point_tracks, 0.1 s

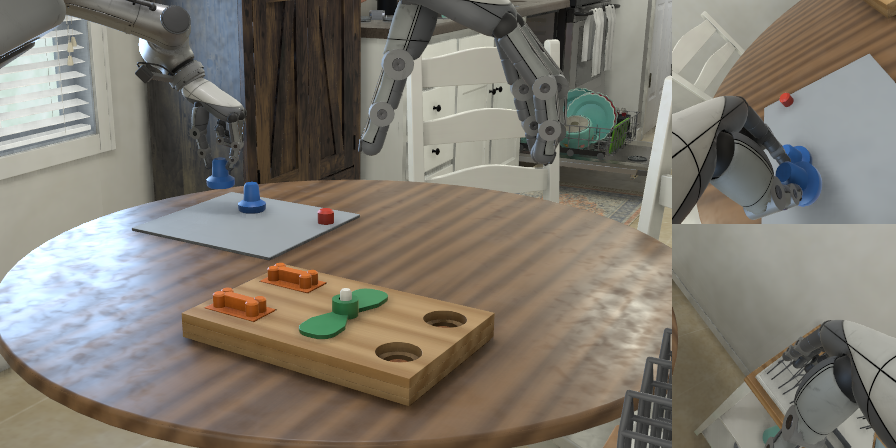R 87 -63 671, 0 96 30, 99 4 -15, 104, tips 9 -10 133, 25 112 135, 7 113 135, -11 113 131. L -205 -110 1625, 0 95 30, -96 -9 28, 11, tips 15 -30 134, 16 -68 135, 7 -47 72, -11 -44 63. Base. Camera 470, -1 -95 -30
0: (461.0, -32.6, 0.636)
1: (370.5, 134.7, 0.680)
2: (540.5, 140.0, 0.662)
3: (0.009, -0.010, 0.133)
4: (0.025, 0.112, 0.135)
5: (0.007, 0.113, 0.135)
6: (-0.011, 0.113, 0.131)
10: (217.0, 93.5, 1.589)
11: (211.5, 160.2, 1.629)
12: (227.8, 161.5, 1.621)
13: (0.015, -0.030, 0.134)
14: (0.016, -0.068, 0.135)
15: (0.007, -0.047, 0.072)
16: (-0.011, -0.044, 0.063)
base: (0.000, 0.000, 0.000)

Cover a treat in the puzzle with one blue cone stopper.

0: (461.5, -32.3, 0.636)
1: (370.9, 135.0, 0.680)
2: (541.0, 140.3, 0.662)
10: (227.6, 83.2, 1.543)
11: (224.7, 152.4, 1.582)
12: (235.4, 153.2, 1.576)
13: (0.016, -0.044, 0.130)
14: (0.018, -0.054, 0.131)
15: (0.007, -0.047, 0.069)
16: (-0.011, -0.045, 0.061)
